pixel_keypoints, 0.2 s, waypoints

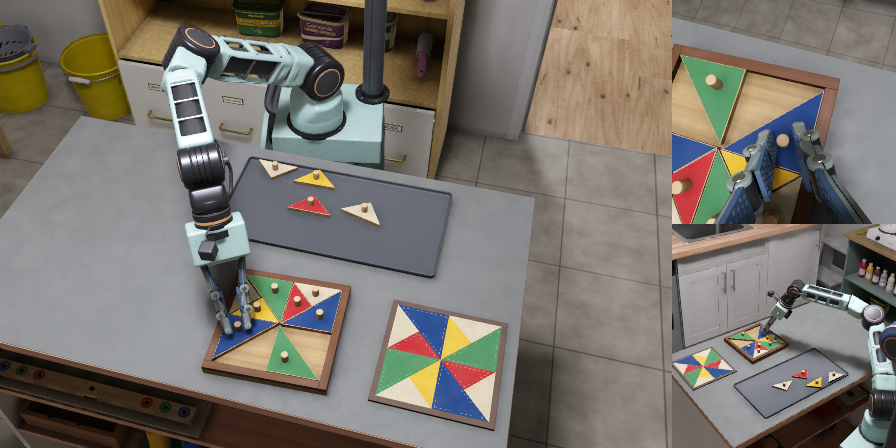R -175 165 1221, 14 92 36, -95 23 -20, 20. Camera 1074, -1 -66 -75

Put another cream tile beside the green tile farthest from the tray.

R386539492414628493385638491
